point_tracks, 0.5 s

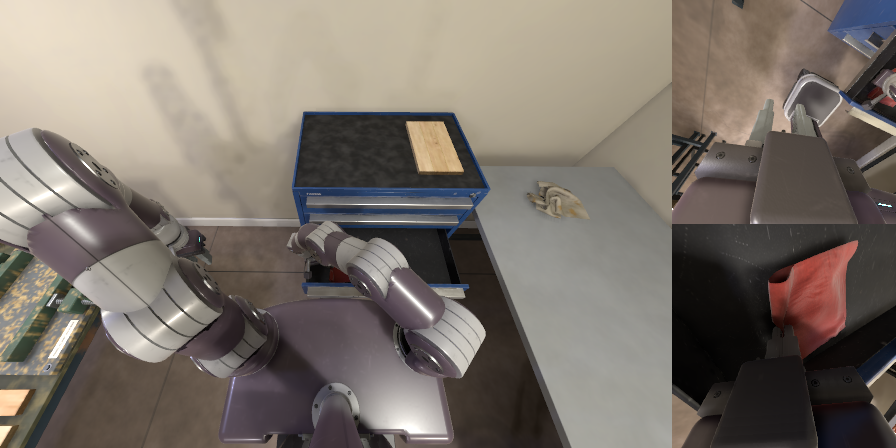R -25 174 963, 50 47 73, 87 -27 -42, 4. L -391 105 649, -1 53 85, 97 -21 14, 30. Base. Head 0 57. Camera 1549, 0 -54 -84
0: (313.3, 253.1, 0.876)
1: (326.9, 263.9, 0.968)
2: (331.6, 262.9, 0.958)
10: (175.2, 240.1, 0.547)
11: (209.1, 257.4, 0.652)
12: (191.0, 261.4, 0.645)
base: (0.000, 0.000, 0.000)
head: (0.001, 1.002)

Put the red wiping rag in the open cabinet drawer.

0: (311.9, 252.7, 0.874)
1: (323.7, 264.1, 0.970)
2: (332.4, 262.1, 0.952)
head: (0.003, 1.001)
